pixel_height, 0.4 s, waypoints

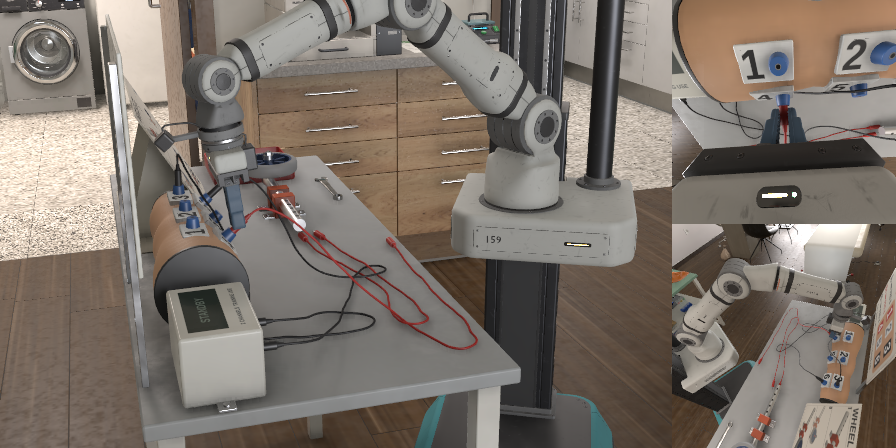R -167 473 1385, 11 99 2, -27 1 96, 11. Base. Camera 624, -1 33 94, 100 3 0

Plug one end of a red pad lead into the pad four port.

R237217151500500500513 B500500500
